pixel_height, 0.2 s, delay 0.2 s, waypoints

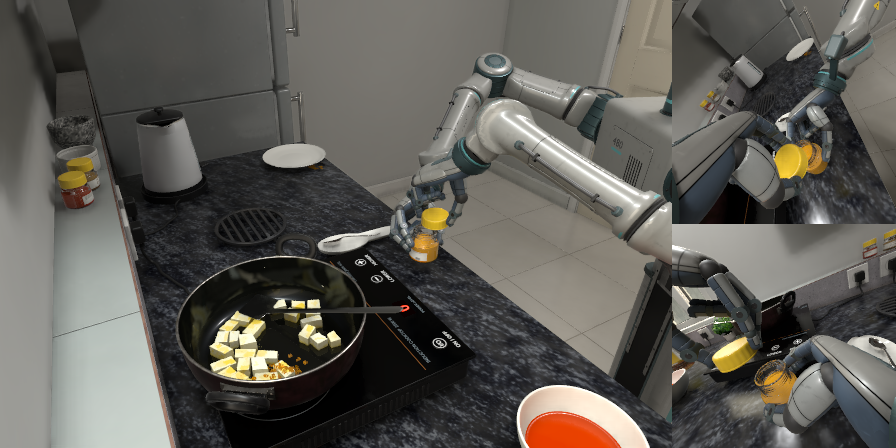R 157 512 801, 21 49 -84, -97 -1 -25, 47, tips 15 15 123, 24 76 123, 6 77 123, -8 29 64, -17 31 56. L 171 434 769, 0 100 0, 76 0 -65, 42, tips 16 -19 122, 25 -76 124, 8 -76 124, -7 -29 64, -17 -31 56. Camera 592, -1 50 86, 100 3 0

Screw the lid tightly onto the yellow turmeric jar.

R423242081500502500486t505547480i497474493m500474490r500499499l500500500 L434213159500489500485t504457481i497516497m497533486r500500499l500500501
